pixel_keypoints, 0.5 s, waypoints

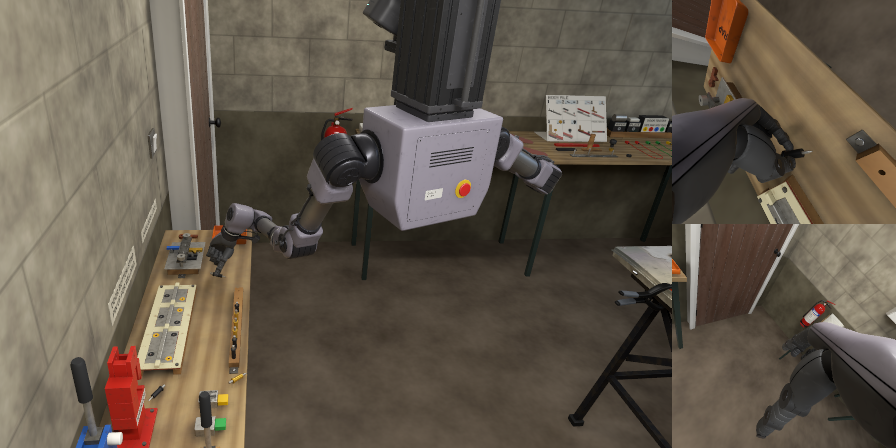R 350 -223 1924, -5 88 46, -46 -43 77, 96, tips 15 -12 123, 26 105 124, 5 106 125, -16 106 122, -40 102 103. L -404 163 1786, -36 92 -16, 32 -4 -95, 1, tips 15 -34 124, 21 -56 125, 5 -44 63, -12 -42 56, -28 -39 51. Base. Camera 1892, 5 -88 -46

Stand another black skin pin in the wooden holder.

R599360500604416500585399500 L412541495390579476387579470t501492498i499508498m500500500r500500500l500500500 B500500500
